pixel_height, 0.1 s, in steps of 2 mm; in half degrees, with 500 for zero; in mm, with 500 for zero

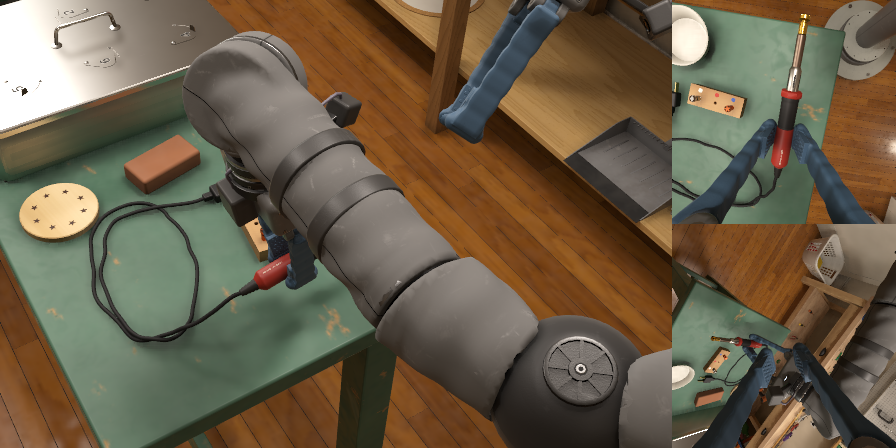R 132 484 580, -50 71 -49, -1 -57 -82, 24. L -19 672 571, 14 98 14, 53 4 -84, 20. Camera 1627, 3 73 68, 100 -4 0

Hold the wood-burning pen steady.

R456130567500500500500 L308278487517491477480
